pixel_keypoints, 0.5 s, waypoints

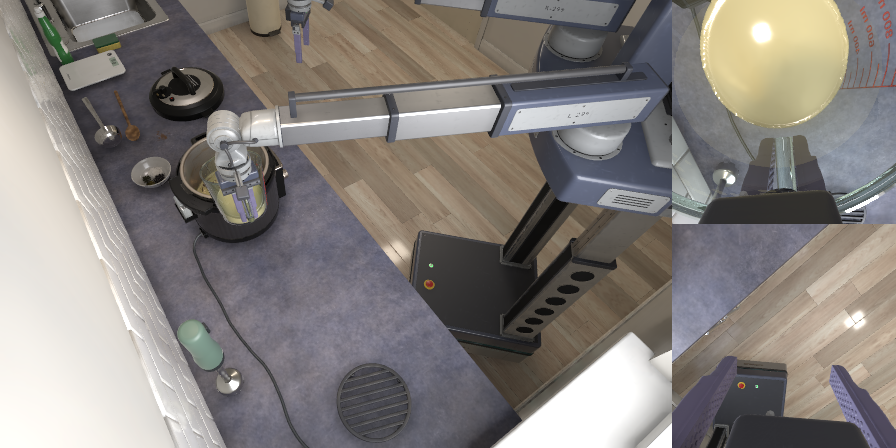R -102 -535 1330, -1 55 83, 20 -82 54, 80. L -199 -22 988, 3 63 78, 91 -34 24, 15. Camera 1118, 1 -55 -83

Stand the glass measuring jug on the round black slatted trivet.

R464182499462254499470225499 L487511415485545436479554434
